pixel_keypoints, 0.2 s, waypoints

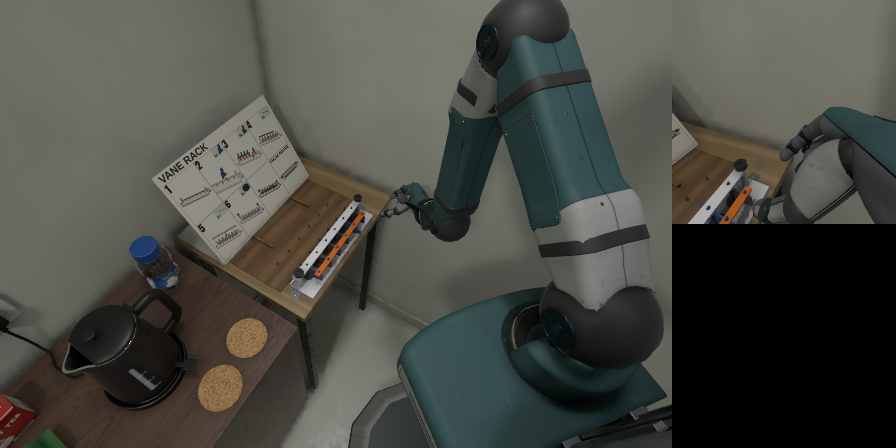R 138 -51 930, -62 20 76, 45 -71 55, 32, tips 15 14 124, 15 79 125, 6 44 74. Base. Camera 878, 0 -62 -79

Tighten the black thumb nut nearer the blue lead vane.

R591453500548483497557459502t501500500i500501500m500500500 B500500500
